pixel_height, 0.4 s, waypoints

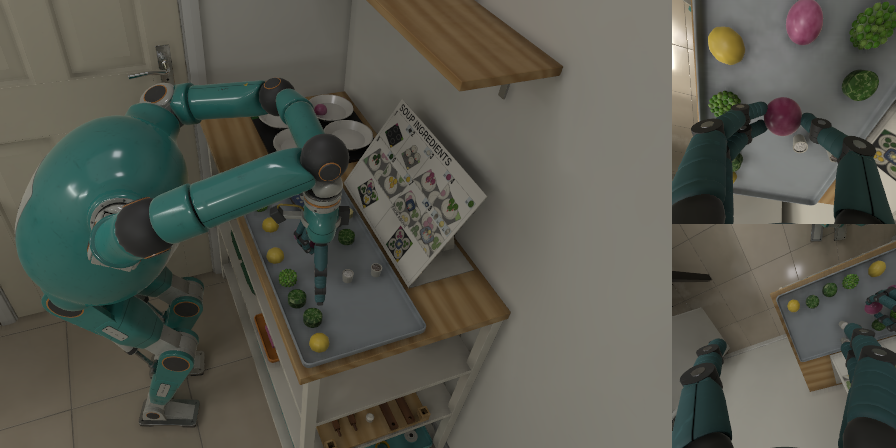R 18 727 653, 0 100 0, -7 0 100, 126, tips 0 -75 146, 12 74 147, -12 74 147. L 23 958 930, 0 100 0, 82 0 57, 35, tips 0 26 145, 12 -26 146, -12 -26 147. Base. Camera 1039, 5 69 72, 100 -7 0

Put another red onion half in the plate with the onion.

R317262312 L323191101501498500485t500494498i500504499m500505499
